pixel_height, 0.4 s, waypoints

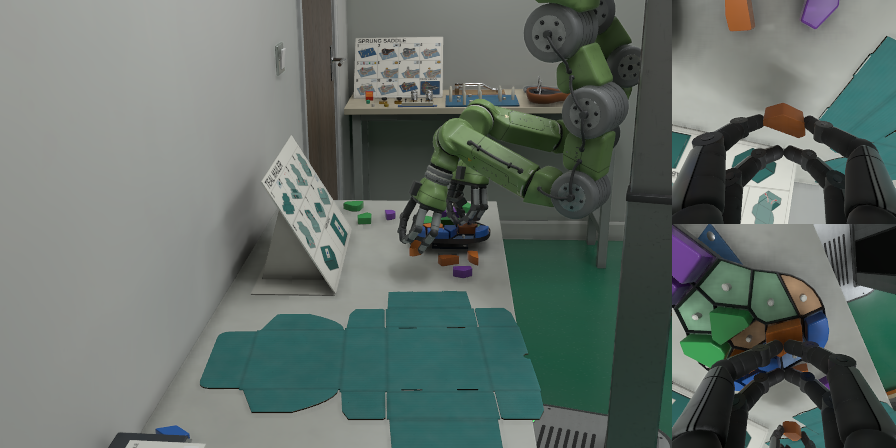R 291 690 1939, -16 97 -17, 74 0 -67, 0, tips 18 -8 144, 18 8 144, -18 7 144, -18 -7 144. L 148 679 1776, -39 91 -10, 25 0 -97, 40, tips 18 28 146, 18 -28 146, -18 -8 141, -18 8 141. Base. Camera 769, -1 34 94, 100 3 0

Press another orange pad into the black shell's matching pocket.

R463226061500500500512t500494504i500506504m500506502r500495502 L410240090500500500485t500484495i500522493m500500500r500500500 B500500500
